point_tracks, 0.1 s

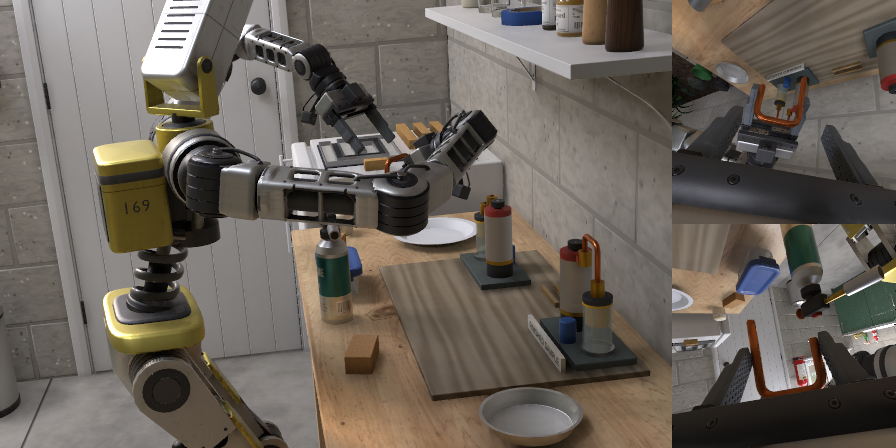R 129 -87 1831, -57 37 74, -69 27 -67, 73. L 73 -163 1860, 58 78 -23, 65 -27 71, 87. Base. Camera 772, -8 -95 -29
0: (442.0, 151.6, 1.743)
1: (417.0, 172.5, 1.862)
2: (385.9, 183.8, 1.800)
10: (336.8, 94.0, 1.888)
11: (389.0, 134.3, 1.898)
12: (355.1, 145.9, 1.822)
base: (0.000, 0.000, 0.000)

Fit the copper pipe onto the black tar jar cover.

0: (441.1, 149.7, 1.745)
1: (412.8, 169.3, 1.862)
2: (385.0, 179.7, 1.804)
10: (339.7, 94.4, 1.882)
11: (392.6, 134.2, 1.888)
12: (357.2, 145.7, 1.814)
